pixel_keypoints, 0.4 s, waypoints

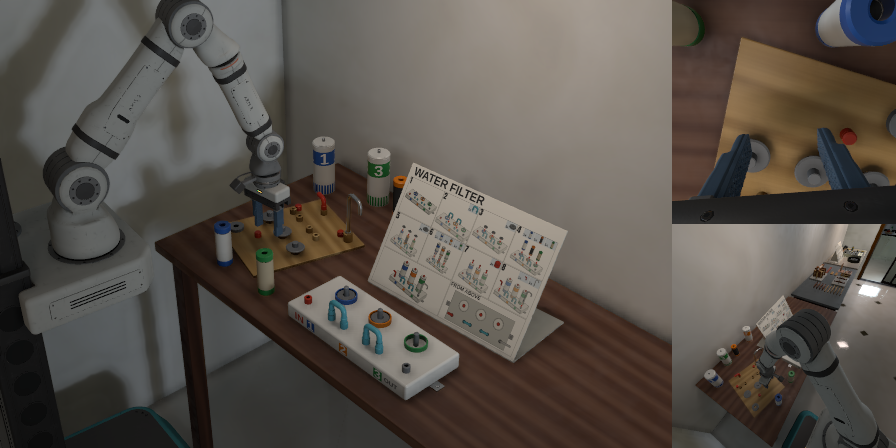R -163 4 2389, 0 85 53, -74 -36 57, 57. Base. Camera 1375, 0 -84 -54

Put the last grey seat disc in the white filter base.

R399421542410490541393475540
